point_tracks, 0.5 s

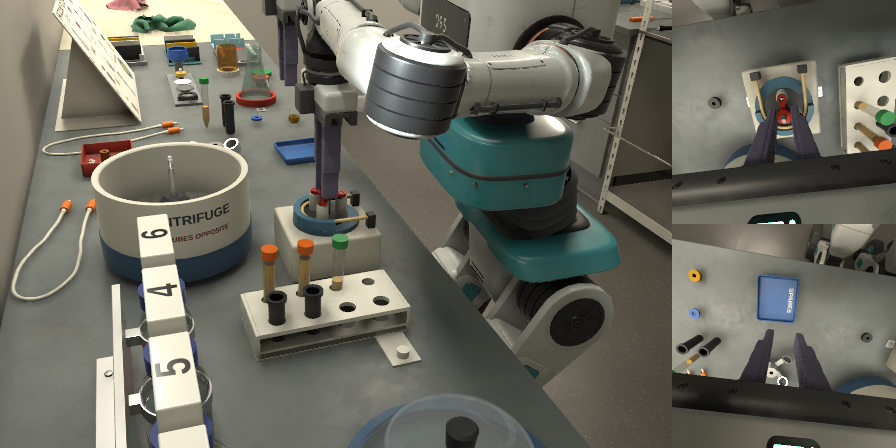R -95 -292 1318, -2 87 48, 30 47 -83, 31. L -14 -58 1010, -2 87 49, 29 47 -83, 21. Base. Camera 563, 2 -88 -48
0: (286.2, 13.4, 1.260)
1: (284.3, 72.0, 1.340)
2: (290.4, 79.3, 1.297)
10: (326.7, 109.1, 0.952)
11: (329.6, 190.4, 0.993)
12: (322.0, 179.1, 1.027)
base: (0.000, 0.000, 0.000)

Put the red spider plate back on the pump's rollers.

0: (286.3, 13.4, 1.260)
1: (284.3, 72.0, 1.340)
2: (290.5, 79.3, 1.297)
10: (326.8, 110.6, 0.953)
11: (331.0, 193.8, 0.988)
12: (320.8, 178.5, 1.034)
